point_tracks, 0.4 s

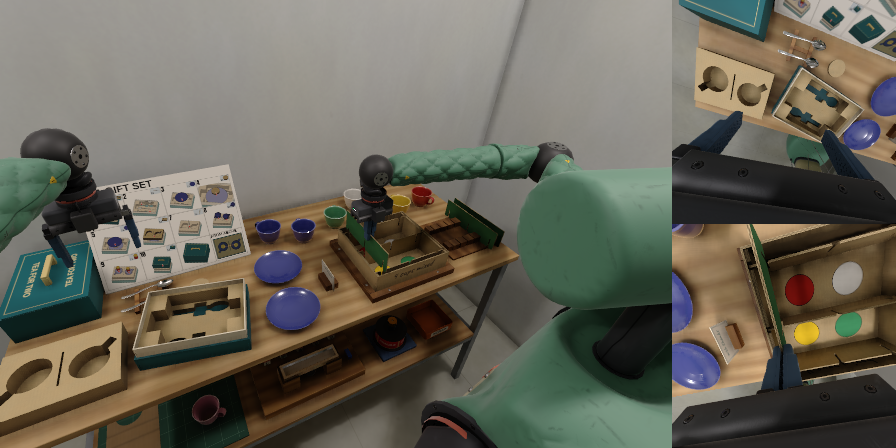R 98 33 998, -3 81 59, 89 -25 37, 2. L -473 54 689, -2 81 59, 85 -29 44, 110. Base. Camera 755, 2 -81 -59
0: (371.8, 199.7, 0.927)
1: (365.0, 235.1, 0.994)
2: (371.3, 233.2, 1.002)
10: (77.7, 199.2, 0.618)
11: (138.0, 239.4, 0.717)
12: (64.3, 260.2, 0.660)
base: (0.000, 0.000, 0.000)

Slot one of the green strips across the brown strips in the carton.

0: (370.9, 207.7, 0.943)
1: (364.5, 242.0, 1.010)
2: (370.3, 240.2, 1.017)
10: (77.9, 199.1, 0.618)
11: (138.1, 239.3, 0.717)
12: (64.4, 260.0, 0.660)
